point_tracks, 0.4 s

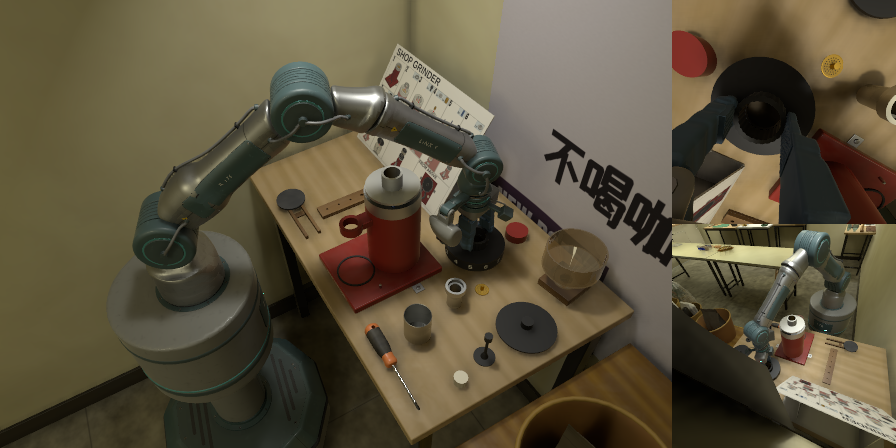R 306 43 1188, 9 68 73, -75 53 -40, 56. Base. Camera 980, -10 -68 -73
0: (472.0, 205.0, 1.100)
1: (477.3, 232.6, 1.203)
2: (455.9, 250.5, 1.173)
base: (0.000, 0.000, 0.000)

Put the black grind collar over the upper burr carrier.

0: (473.8, 168.7, 1.024)
1: (476.9, 201.6, 1.127)
2: (459.9, 219.3, 1.097)
